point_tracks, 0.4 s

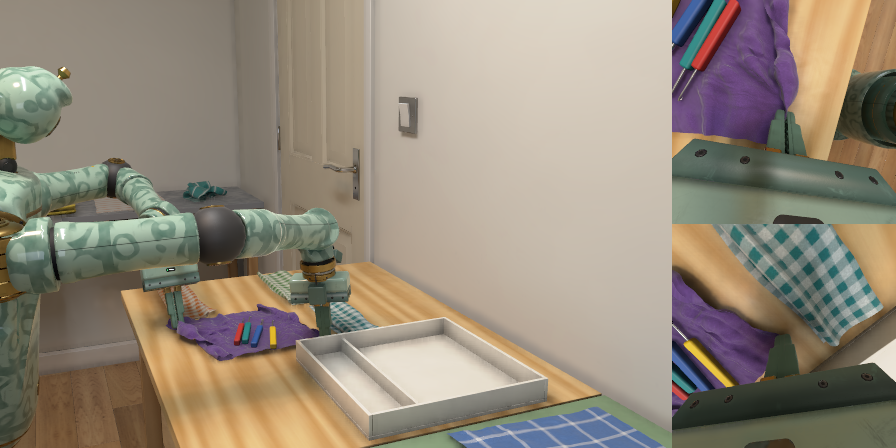R -21 215 1396, 9 96 25, 98 -5 -17, 0. L -324 201 1453, 19 97 -12, -92 13 -37, 2. Base. Camera 521, -1 -98 -21
0: (318.2, 274.7, 1.366)
1: (319.3, 332.5, 1.398)
2: (329.2, 332.3, 1.395)
10: (167.2, 263.6, 1.467)
11: (171.3, 322.1, 1.449)
12: (182.1, 320.1, 1.457)
base: (0.000, 0.000, 0.000)

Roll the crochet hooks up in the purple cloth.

0: (320.3, 260.5, 1.360)
1: (321.0, 318.9, 1.392)
2: (331.6, 318.6, 1.388)
10: (167.2, 263.5, 1.467)
11: (170.8, 322.2, 1.448)
12: (182.5, 320.0, 1.457)
